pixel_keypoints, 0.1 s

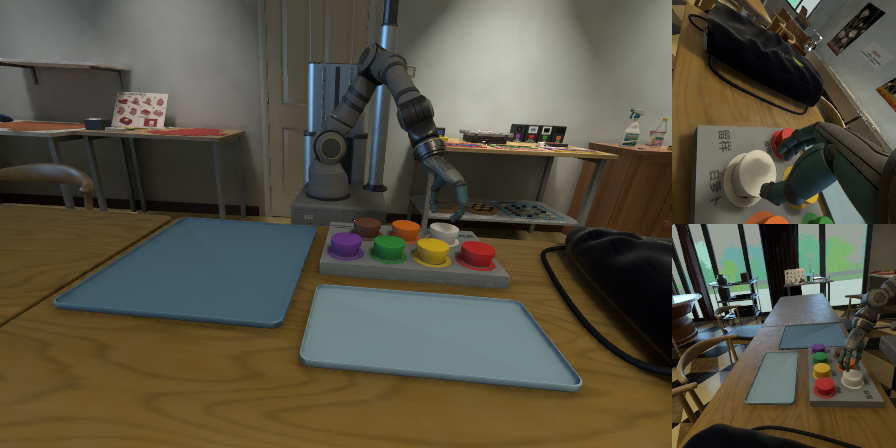R 228 -26 670, -4 93 36, 55 32 -77, 41, tips 13 13 105, 20 66 106, 5 66 106. Base. Camera 299, 4 -93 -36

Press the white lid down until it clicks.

R602372445578456470609474425t500485500i500514500m500514500 B500500500
